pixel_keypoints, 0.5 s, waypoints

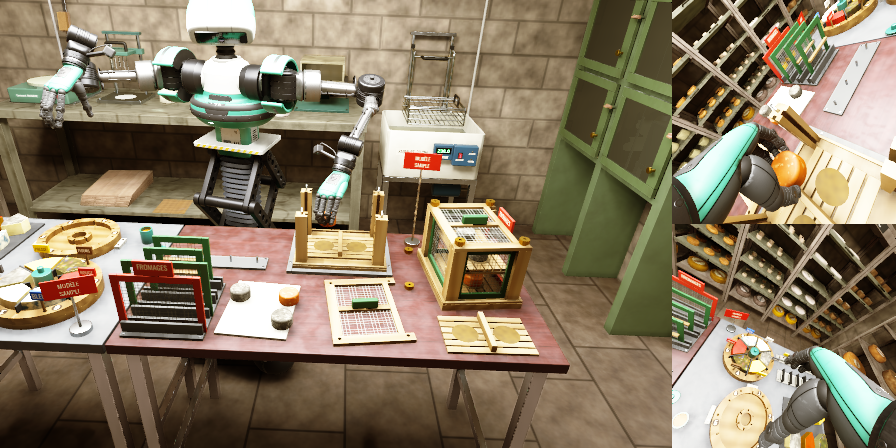R -723 -292 1252, -3 88 47, -29 44 -85, 96, tips 15 -12 123, 21 106 124, 4 106 125, -13 107 122, -28 104 102. L -28 -22 1357, -3 88 47, 50 -39 77, 46, tips 15 -14 124, 21 -75 125, 4 -75 125, -13 -69 122, -28 -90 109. Base. Camera 766, 3 -88 -47

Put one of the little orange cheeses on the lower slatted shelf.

R228274500 L488460547491507540483517550t500489499i500507499m500504499r500500500l500500500 B500500500
